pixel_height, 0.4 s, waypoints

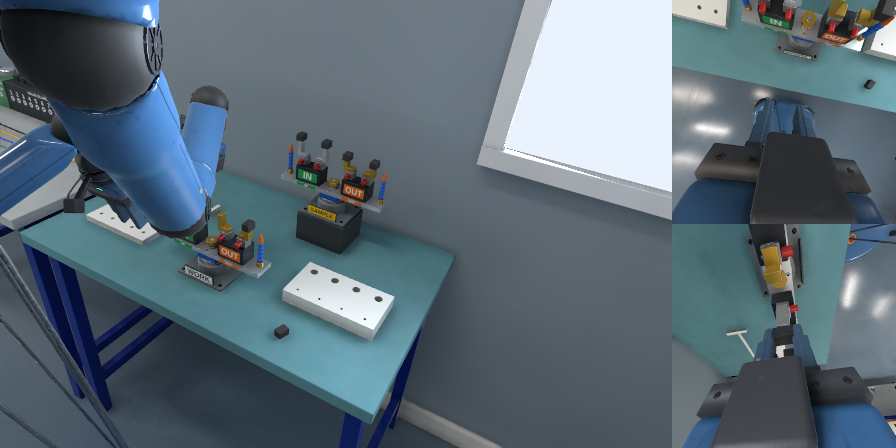R -270 552 944, -18 98 9, -46 0 -89, 27. L -356 525 769, 15 94 31, 90 1 -44, 30. Base. Camera 779, 5 55 84, 100 -10 0

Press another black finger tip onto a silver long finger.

R199189226500500500473 L132216253 B500500500
